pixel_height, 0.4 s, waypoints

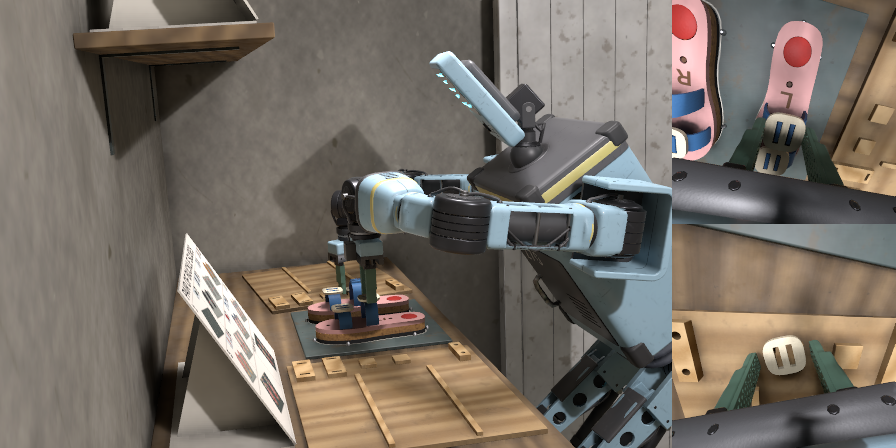R 11 532 1879, 0 100 0, -84 0 -54, 57. L 40 458 1557, 0 100 0, 16 0 -99, 42. Base. Camera 559, -1 19 98, 100 6 0

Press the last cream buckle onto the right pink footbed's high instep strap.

R353285027500500500477 L368294097500500500492 B500500500
